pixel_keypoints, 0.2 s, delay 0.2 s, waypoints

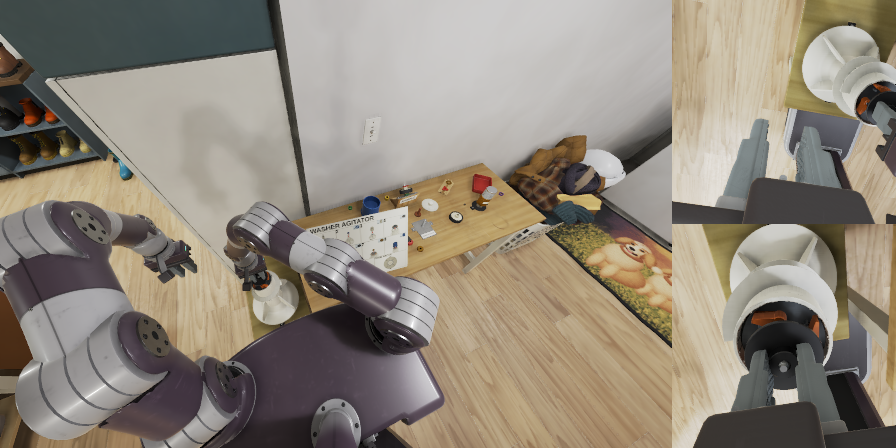R -297 201 859, -1 57 82, 93 -30 22, 21. L -464 144 701, 0 57 82, 93 -30 21, 26. Base. Camera 955, 0 -57 -82

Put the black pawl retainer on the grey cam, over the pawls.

R414559511420580511427576508 L328540500359563500344571500 B500500500
